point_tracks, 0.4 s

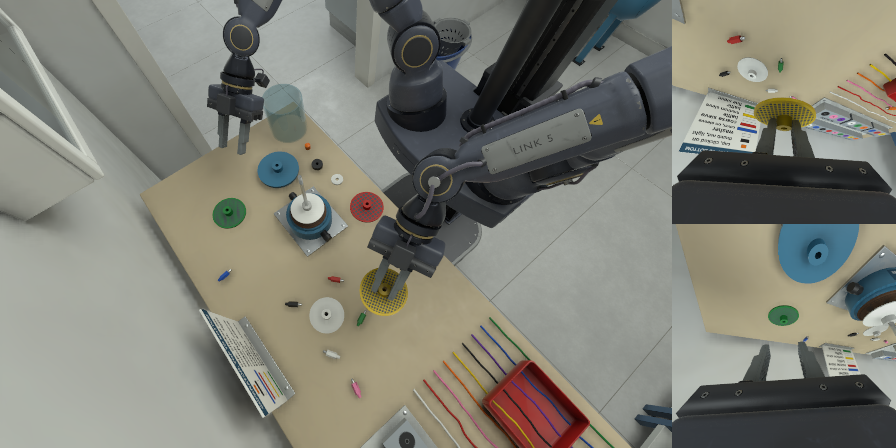R -240 -182 732, -24 85 48, 92 36 -18, 40. L 87 114 560, -28 83 49, 89 42 -20, 21. Base. Camera 746, -3 -39 -92
0: (235.8, 90.3, 0.675)
1: (220.5, 140.5, 0.738)
2: (242.5, 148.6, 0.727)
10: (411.1, 232.3, 0.501)
11: (394.8, 292.5, 0.556)
12: (373.8, 281.9, 0.564)
base: (0.000, 0.000, 0.000)

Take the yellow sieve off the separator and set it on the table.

0: (235.9, 90.3, 0.675)
1: (220.5, 140.5, 0.738)
2: (242.6, 148.6, 0.727)
10: (419.3, 272.9, 0.556)
11: (405.7, 323.5, 0.611)
12: (395.6, 320.2, 0.614)
